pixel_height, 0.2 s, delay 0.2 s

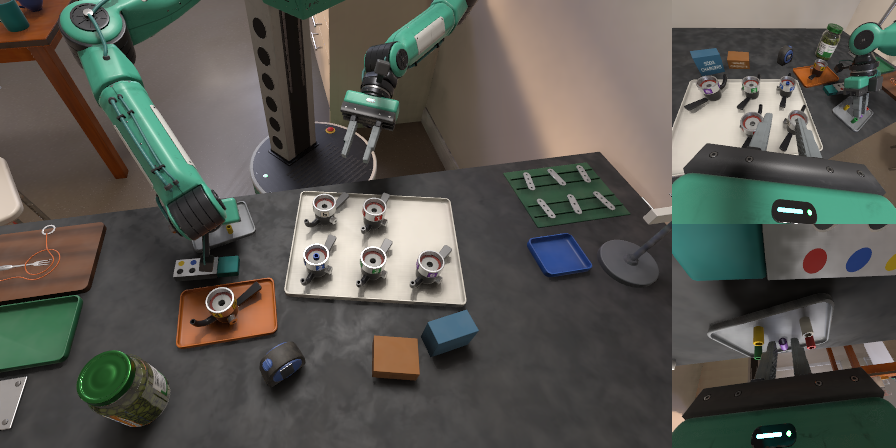R -264 633 507, -17 79 59, -96 0 -27, 21. L 42 505 571, -31 50 -81, -94 -1 35, 34. Camera 655, 0 79 61, 100 0 0

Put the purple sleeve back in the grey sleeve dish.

R216216022500500500479 L355153149
